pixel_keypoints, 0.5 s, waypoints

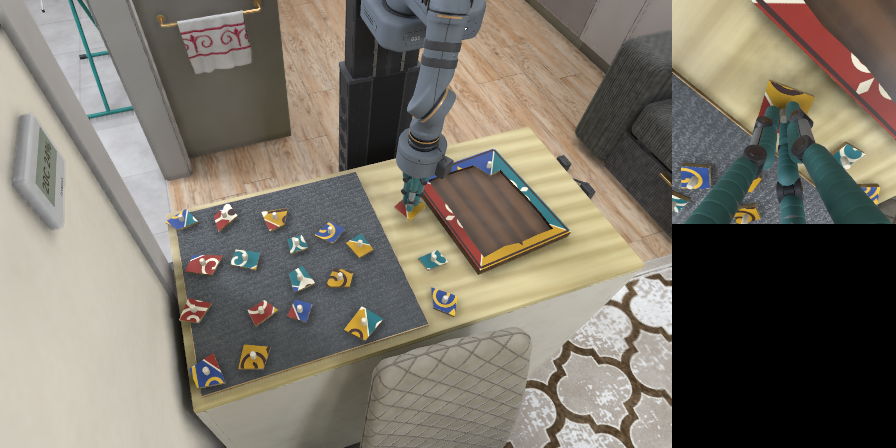R 179 -52 1110, 0 60 80, 95 -24 18, 10. Base. Camera 921, 0 -59 -81

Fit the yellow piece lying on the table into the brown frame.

R637433444620485451629484448 B500500500
